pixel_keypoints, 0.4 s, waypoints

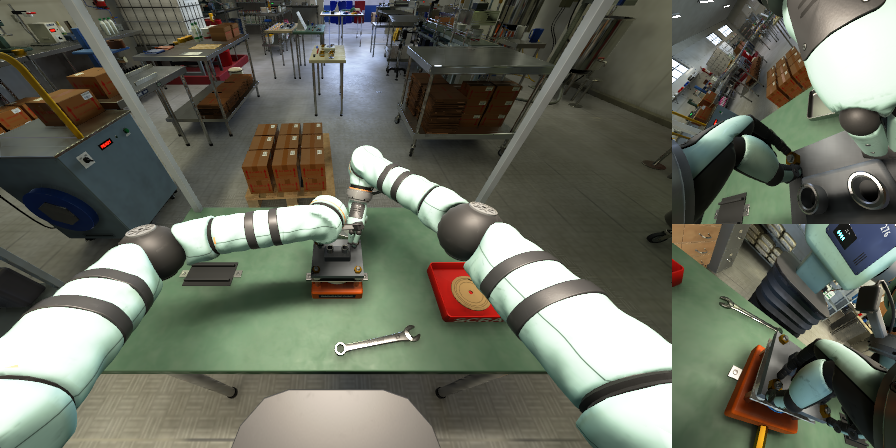R 55 46 613, 0 69 73, -31 69 -65, 10, tips 13 23 104, 13 54 105, 5 36 62. L -50 45 613, 0 69 72, 41 66 -63, 9, tips 13 -24 105, 13 -54 106, 6 -37 62. Base. Head 0 42. Camera 598, 0 -69 -73

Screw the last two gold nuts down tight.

R522476501519520495518528506t501510497i501490497m500500498 L478476501483528506480520497t501485496i502513496m500500497 B500500500
